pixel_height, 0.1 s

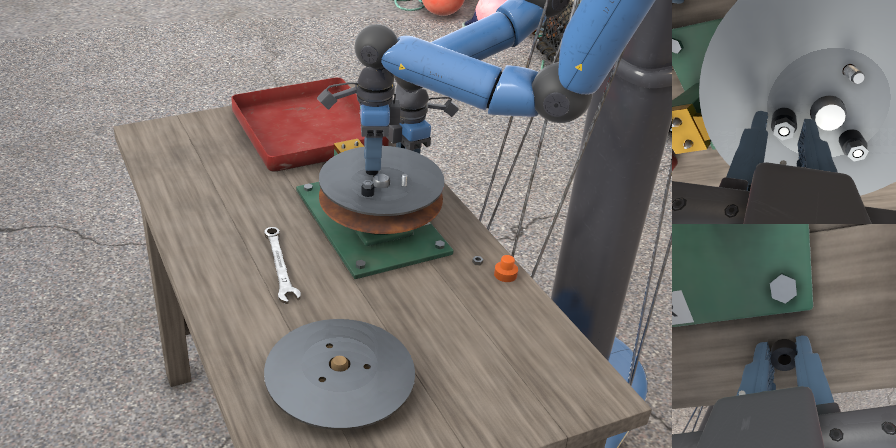R 155 979 1559, 1 100 0, -42 1 91, 23. L 73 851 1390, 0 100 0, 1 0 -100, 30. Base. Camera 994, 0 58 81, 100 -1 0

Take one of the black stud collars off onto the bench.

R406167016500500500510 L372158141500501500470 B500500500
